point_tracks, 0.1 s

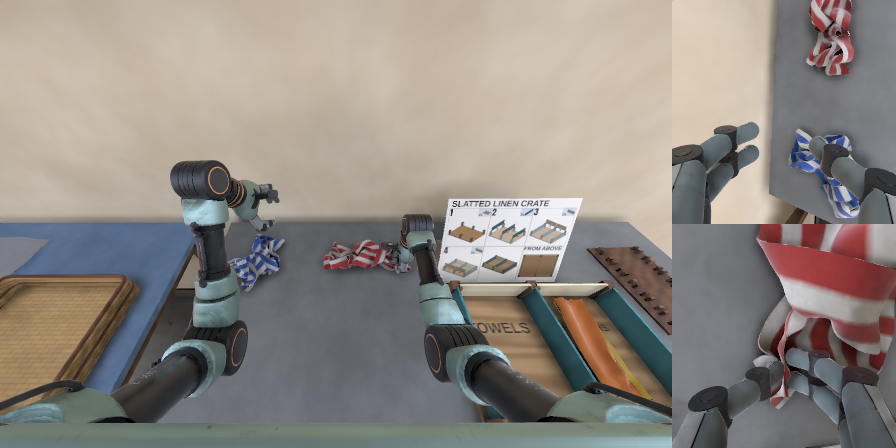R 231 148 823, 0 61 79, 4 -79 61, 0, tips 0 -7 143, 12 10 145, -12 9 144. L -178 -37 617, 24 17 96, 0 98 -17, 44, tips 0 31 146, 12 -30 147, -12 -30 147. Base. Head 0 48. Camera 732, 0 -67 -74
0: (405.8, 246.1, 0.727)
1: (398.1, 265.8, 0.817)
2: (397.4, 260.9, 0.829)
3: (0.000, -0.007, 0.143)
4: (0.012, 0.010, 0.145)
5: (-0.012, 0.009, 0.144)
10: (242.7, 197.6, 0.503)
11: (269.8, 221.1, 0.612)
12: (270.9, 198.4, 0.623)
13: (0.000, 0.031, 0.146)
14: (0.012, -0.030, 0.147)
15: (-0.012, -0.030, 0.147)
base: (0.000, 0.000, 0.000)
head: (-0.001, 0.838)

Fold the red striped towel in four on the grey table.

0: (407.7, 241.1, 0.707)
1: (399.6, 261.8, 0.797)
2: (398.8, 256.9, 0.809)
3: (0.000, 0.016, 0.129)
4: (0.012, -0.009, 0.136)
5: (-0.012, -0.010, 0.135)
10: (242.7, 197.6, 0.503)
11: (269.8, 221.1, 0.612)
12: (270.9, 198.3, 0.623)
15: (-0.012, -0.031, 0.147)
